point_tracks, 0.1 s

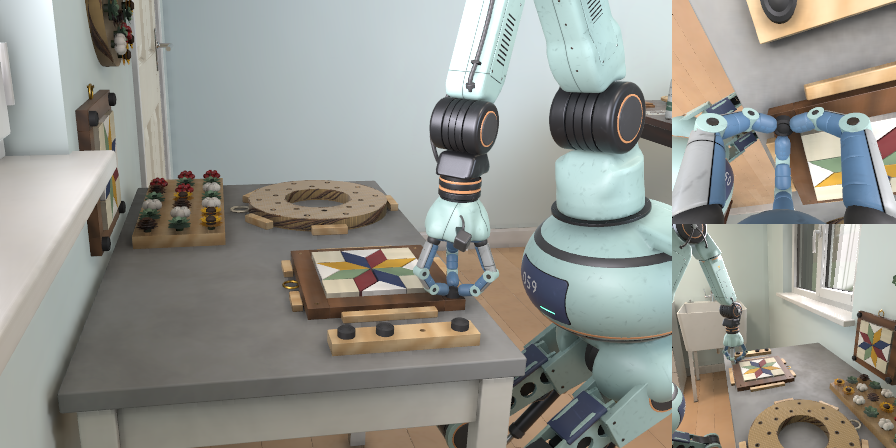R 174 102 1026, -1 95 33, -82 -20 54, 18, tips 0 -18 131, 15 7 132, -16 7 132. Base. Camera 443, 1 -95 -32
0: (456.7, 215.0, 0.987)
1: (463.0, 294.5, 1.016)
2: (439.7, 288.1, 1.037)
3: (0.000, -0.018, 0.131)
4: (0.015, 0.007, 0.132)
5: (-0.016, 0.007, 0.132)
base: (0.000, 0.000, 0.000)

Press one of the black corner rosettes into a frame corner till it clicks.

0: (455.8, 222.9, 0.991)
1: (457.5, 300.5, 1.024)
2: (443.5, 296.5, 1.037)
3: (0.000, -0.004, 0.122)
4: (-0.004, -0.003, 0.117)
5: (0.004, -0.002, 0.117)
